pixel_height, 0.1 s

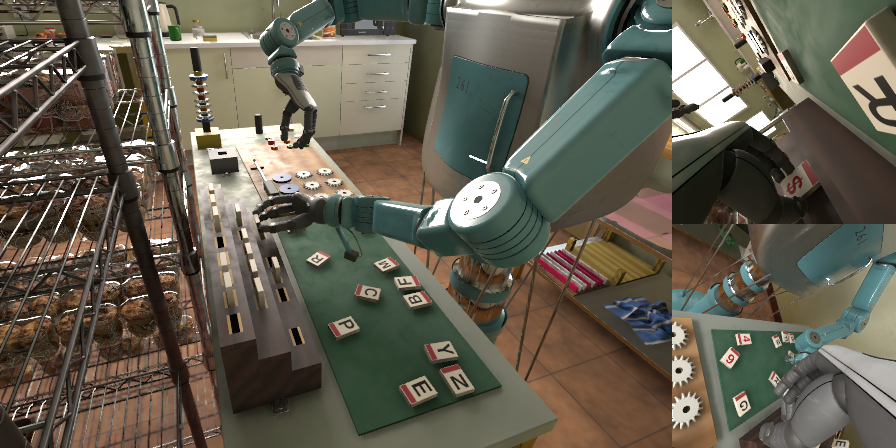R -91 306 846, -27 95 -18, 72 7 -69, 35, tips 15 22 124, 21 72 126, 4 71 125. L -136 410 655, -93 17 -33, 34 5 -94, 28, tips 15 -24 125, 21 -66 126, 4 -67 125. Base. Camera 501, 1 53 85, 100 -3 0

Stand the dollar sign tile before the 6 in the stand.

R292138195500500500501t500500500i500500500m500499500 L263221087496500503485t501495499i500504499m500502500 B500500500
